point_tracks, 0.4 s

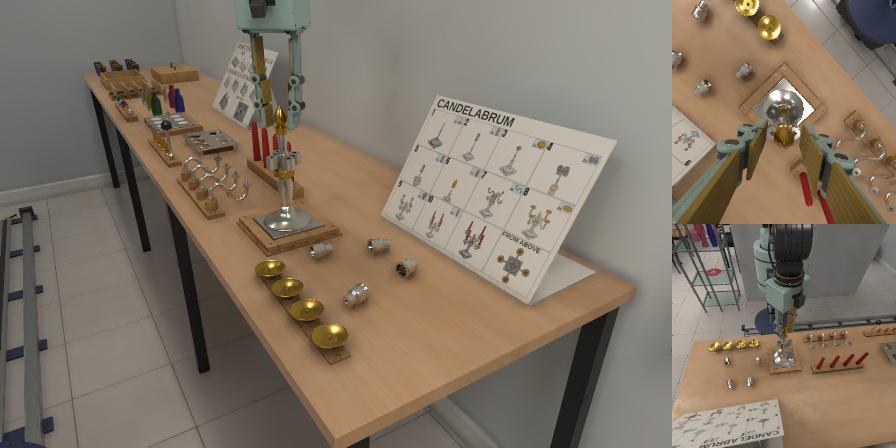R -113 -219 987, 1 89 45, -93 -15 33, 46. Base. Camera 507, -2 -89 -45
0: (275.1, 51.8, 0.933)
1: (294.0, 115.6, 0.976)
2: (264.6, 113.0, 0.998)
base: (0.000, 0.000, 0.000)

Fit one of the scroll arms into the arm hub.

0: (277.9, 38.4, 0.986)
1: (297.3, 98.1, 1.040)
2: (266.1, 98.8, 1.039)
